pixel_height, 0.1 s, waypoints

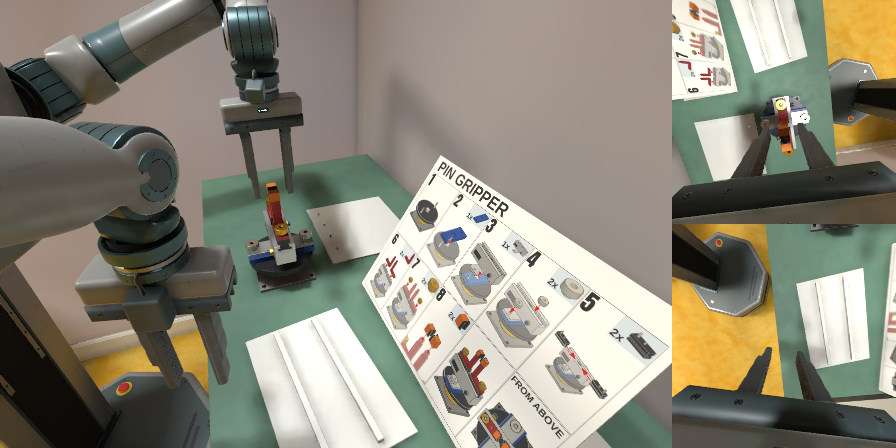R -174 371 258, 0 100 0, 100 0 8, 44. L -128 309 601, 0 100 0, -96 0 -29, 50. Base. Camera 519, -2 55 84, 100 3 0

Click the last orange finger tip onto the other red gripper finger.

R197371148 L258151261500499501500 B500500500
